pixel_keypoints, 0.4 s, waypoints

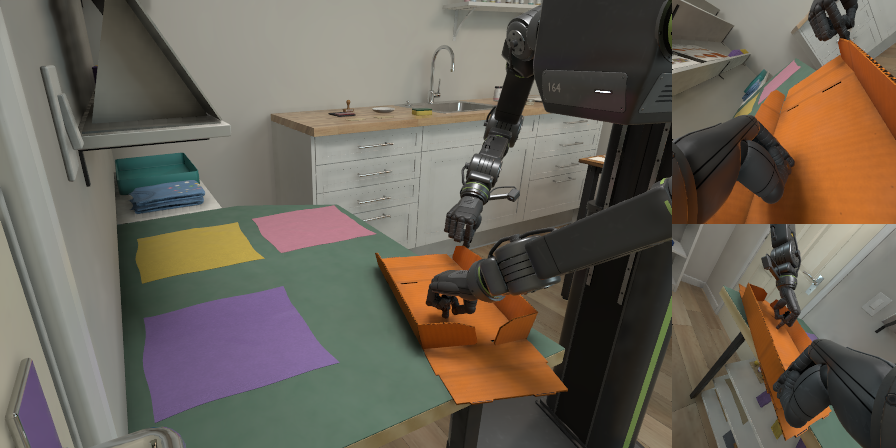R 282 55 932, -13 98 16, -54 6 -84, 0, tips 18 37 67, 15 39 104, 5 36 63, -8 34 55, -19 32 50. L 193 157 743, -12 85 52, 60 48 -64, 0, tips 18 -37 67, 14 -40 105, 5 -36 62, -8 -33 56, -19 -33 51. Base. Camera 435, -1 -93 -37

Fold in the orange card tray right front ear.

R623455486614535487612537486t500500500i499501501m500501499r500500500l500500501 L626554503612641502604631502t500500500i499499501m500500500r500500500l500500500 B500500500
